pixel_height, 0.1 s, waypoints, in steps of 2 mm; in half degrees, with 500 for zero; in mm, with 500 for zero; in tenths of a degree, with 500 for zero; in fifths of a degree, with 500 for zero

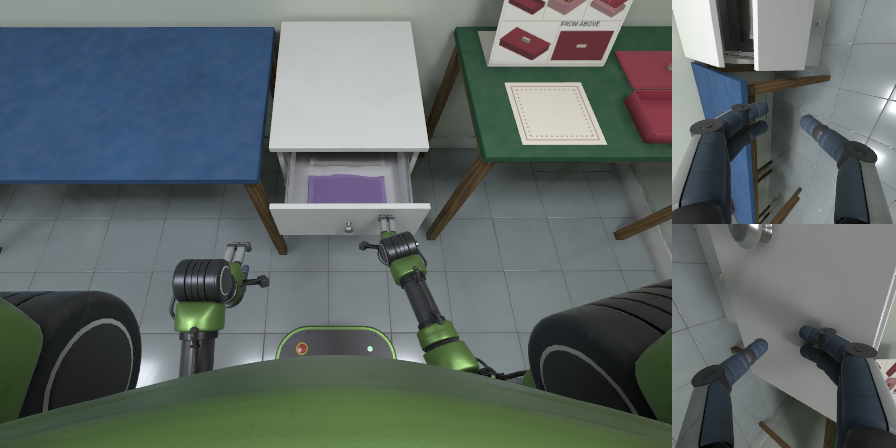R 149 909 392, 0 59 81, 1 -81 59, 35, tips 0 -27 146, 12 25 147, -12 25 147. L -222 739 234, 0 72 69, -1 69 -72, 35, tips 0 27 145, 12 -25 146, -12 -25 146. Base. Head 0 66. Camera 1610, 0 91 41, 100 0 0

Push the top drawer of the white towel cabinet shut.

R382220351504500500503t500500500i500504501m500503500 L243259436499500500499t500500500i500500500m500500500 B500501500 E499500
